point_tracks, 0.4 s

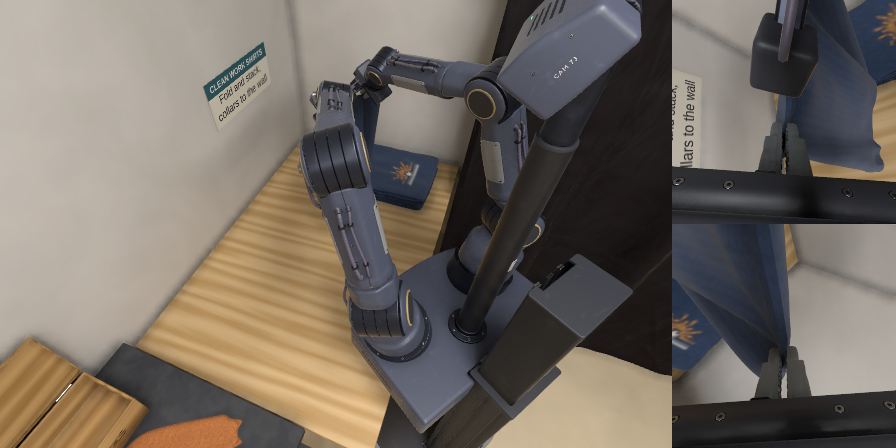R 90 -399 1090, -13 -8 99, -60 -78 -14, 5. L -23 -297 1004, -9 -11 99, 61 78 14, 4. Base. Camera 980, -5 -67 -74
0: (373.7, 79.1, 0.971)
1: (367.0, 95.2, 1.092)
2: (362.1, 88.3, 1.088)
10: (329.9, 107.8, 0.885)
11: (329.3, 120.4, 1.005)
12: (324.1, 113.5, 1.002)
base: (0.000, 0.000, 0.000)

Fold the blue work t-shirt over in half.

0: (375.2, 85.8, 0.945)
1: (370.4, 102.6, 1.065)
2: (366.3, 96.9, 1.064)
10: (326.5, 114.7, 0.863)
11: (329.3, 127.9, 0.984)
12: (324.8, 122.0, 0.983)
